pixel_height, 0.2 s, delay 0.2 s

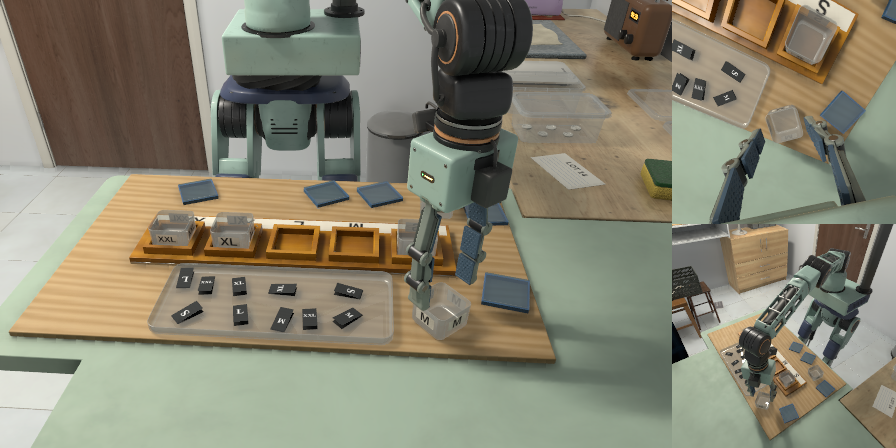R 128 412 494, 0 100 1, 81 0 59, 66. Base. Camera 492, 0 56 83, 100 0 0

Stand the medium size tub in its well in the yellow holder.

R442290060500500500505 B500500500
